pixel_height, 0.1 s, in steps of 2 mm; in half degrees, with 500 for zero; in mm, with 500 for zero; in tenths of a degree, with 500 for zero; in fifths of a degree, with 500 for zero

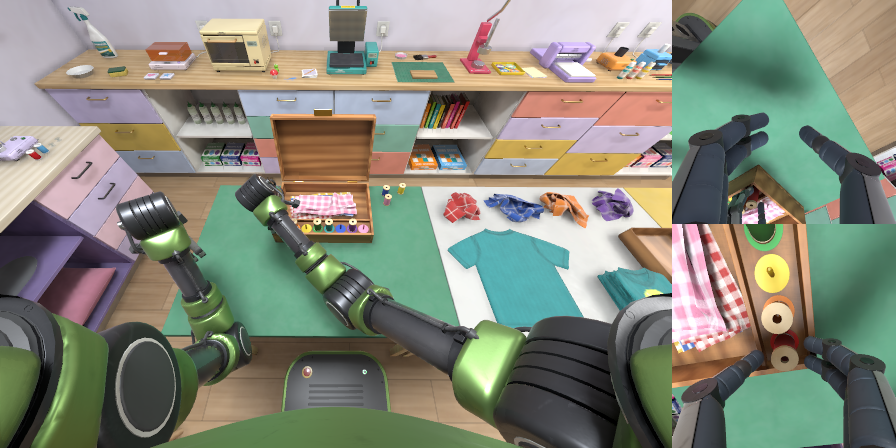R -190 655 462, 2 100 0, -8 0 -100, 43, tips 0 -31 145, 12 30 146, -12 29 146. L -401 571 308, 0 100 0, -74 0 67, 33, tips 0 26 145, 12 -25 146, -12 -24 146. Base. Head 0 55. Camera 1533, 0 82 57, 100 0 0

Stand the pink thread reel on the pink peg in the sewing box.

R280220443500500500499t500500500i500500500m500499500 L191249481500500500501t500500500i500500500m500500500 B500500500 E500500
